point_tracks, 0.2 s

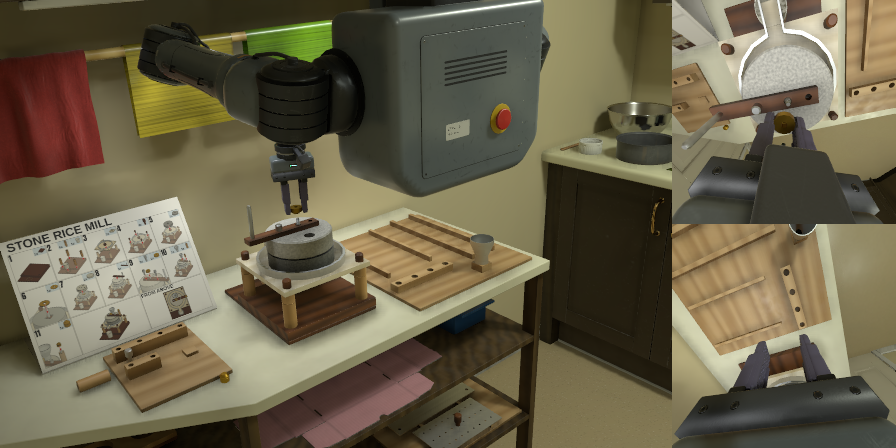R 170 -104 1573, 7 92 38, 45 31 -84, 44. L -92 -39 1453, 6 92 38, 98 -14 16, 28. Base. Camera 776, -6 -93 -37
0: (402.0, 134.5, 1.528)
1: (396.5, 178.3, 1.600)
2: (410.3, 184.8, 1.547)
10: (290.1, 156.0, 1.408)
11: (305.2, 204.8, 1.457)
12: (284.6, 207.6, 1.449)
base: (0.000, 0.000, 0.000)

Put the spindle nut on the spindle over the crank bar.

0: (402.0, 134.5, 1.528)
1: (396.5, 178.3, 1.599)
2: (410.3, 184.8, 1.546)
10: (291.4, 156.3, 1.424)
11: (300.4, 205.3, 1.471)
12: (291.9, 206.5, 1.467)
